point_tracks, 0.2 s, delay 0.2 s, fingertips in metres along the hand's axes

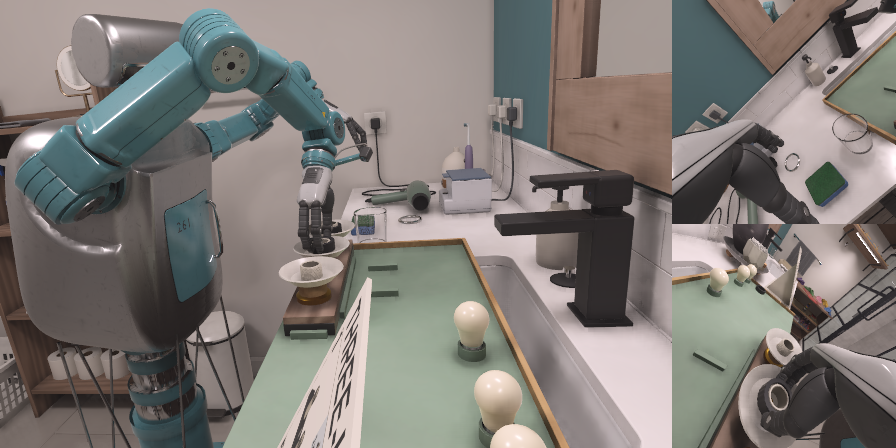R -29 31 827, 9 96 27, -34 28 -90, 42, tips 16 17 124, 24 75 125, 6 74 125. L 11 -194 1170, 9 96 28, -99 6 14, 96, tips 15 12 123, 21 -106 124, 4 -106 125. Base. Camera 368, -9 -96 -28
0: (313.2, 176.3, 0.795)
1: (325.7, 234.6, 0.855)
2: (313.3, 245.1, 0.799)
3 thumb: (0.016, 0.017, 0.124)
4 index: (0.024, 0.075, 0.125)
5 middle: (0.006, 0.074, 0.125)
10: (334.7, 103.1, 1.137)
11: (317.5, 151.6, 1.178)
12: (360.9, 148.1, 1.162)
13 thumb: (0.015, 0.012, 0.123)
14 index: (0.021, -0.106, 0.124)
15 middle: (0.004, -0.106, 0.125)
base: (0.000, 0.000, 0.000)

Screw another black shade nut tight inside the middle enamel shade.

0: (313.1, 177.0, 0.794)
1: (326.8, 236.3, 0.846)
2: (312.4, 244.2, 0.808)
3 thumb: (0.016, 0.040, 0.120)
4 index: (0.022, 0.064, 0.123)
5 middle: (0.006, 0.063, 0.122)
10: (334.6, 103.0, 1.137)
11: (317.3, 151.5, 1.178)
12: (360.7, 148.0, 1.162)
